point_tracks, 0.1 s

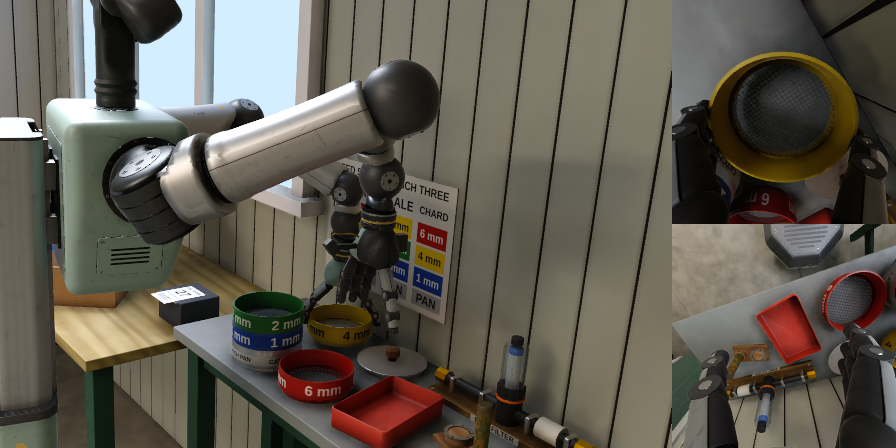R 63 146 1322, -6 96 26, -43 -26 87, 126, tips 0 -75 145, 23 74 147, 0 74 147, -23 74 147. L 11 220 1761, -6 96 26, 99 8 -6, 126, tips 0 83 140, 23 -82 142, 0 -84 140, -23 -80 142. Base. Camera 720, 6 -96 -26
0: (375.9, 241.0, 1.291)
1: (391.5, 322.5, 1.259)
2: (352.1, 292.8, 1.385)
3: (0.000, -0.075, 0.145)
4: (0.023, 0.074, 0.147)
5: (0.000, 0.074, 0.147)
6: (-0.023, 0.074, 0.147)
10: (343.3, 268.6, 1.730)
11: (371.2, 320.5, 1.757)
12: (308.7, 314.7, 1.766)
13: (0.000, 0.083, 0.140)
14: (0.023, -0.082, 0.142)
15: (0.000, -0.084, 0.140)
16: (-0.023, -0.080, 0.142)
base: (0.000, 0.000, 0.000)

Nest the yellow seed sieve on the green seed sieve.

0: (375.7, 240.9, 1.291)
1: (391.3, 322.5, 1.258)
2: (351.9, 292.8, 1.385)
10: (342.6, 253.4, 1.718)
11: (370.7, 305.8, 1.745)
12: (307.6, 300.2, 1.753)
13: (0.000, 0.066, 0.147)
14: (0.023, -0.074, 0.145)
15: (0.000, -0.074, 0.145)
16: (-0.023, -0.074, 0.145)
